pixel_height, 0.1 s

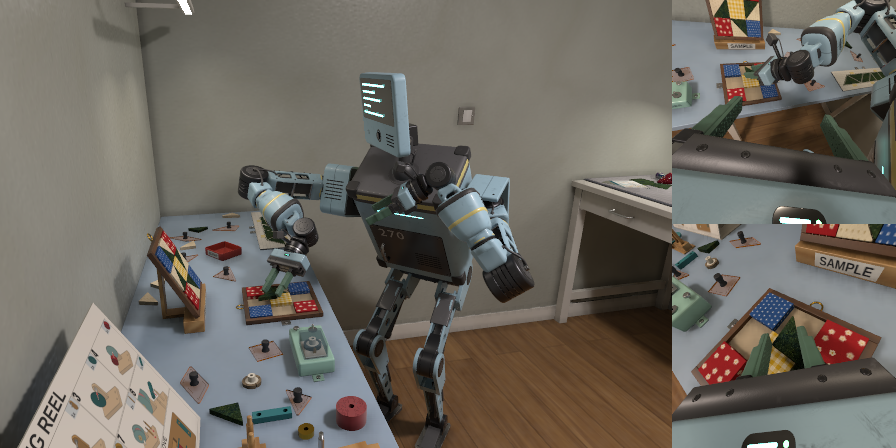R -175 597 1218, -41 58 -70, -86 1 51, 36. L 108 389 1280, -82 54 19, 21 -3 98, 110. Base. Camera 637, 0 31 95, 100 0 0

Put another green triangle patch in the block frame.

R269290041500500500495 B500500500
